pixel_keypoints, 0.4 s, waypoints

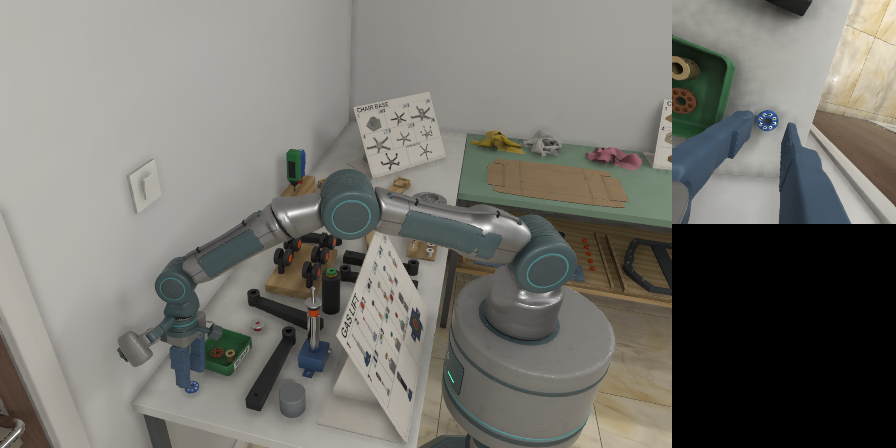R -331 342 1095, -6 93 37, -31 34 -89, 38. Base. Camera 908, 1 -86 -52

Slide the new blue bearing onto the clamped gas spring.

R349678519359733517344757518 B500500500
